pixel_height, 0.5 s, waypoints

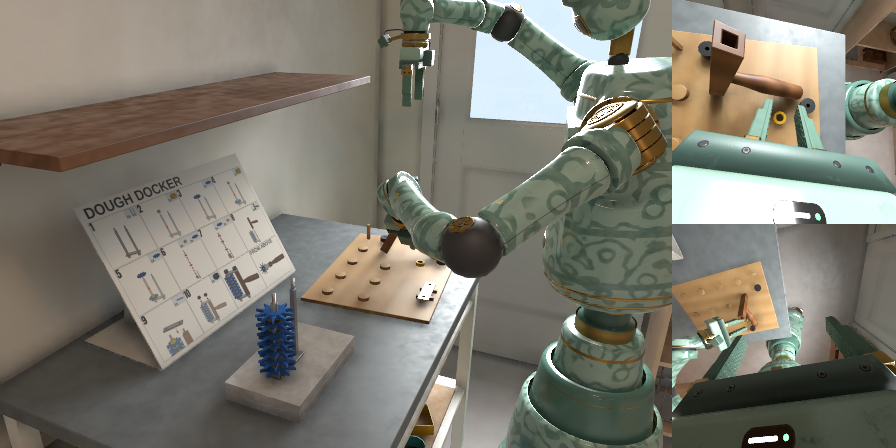R 188 191 1360, 0 100 0, 36 0 93, 110. L 193 495 1146, 33 77 54, 86 0 -51, 32. Base. Camera 552, 0 36 93, 100 1 0

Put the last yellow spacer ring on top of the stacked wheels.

R412097361 L419258022500500500500 B500500500
